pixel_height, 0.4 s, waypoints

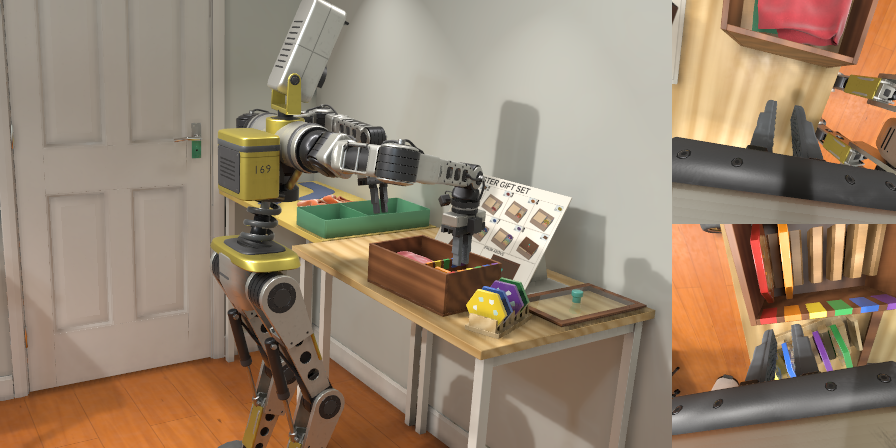R 328 541 1798, 0 100 0, 76 0 65, 18. L 148 504 2156, 14 97 -22, -82 -1 -57, 18. Base. Camera 686, 1 25 97, 100 -4 0

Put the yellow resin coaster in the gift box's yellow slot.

R489272148500479501503 L380208182 B500500500
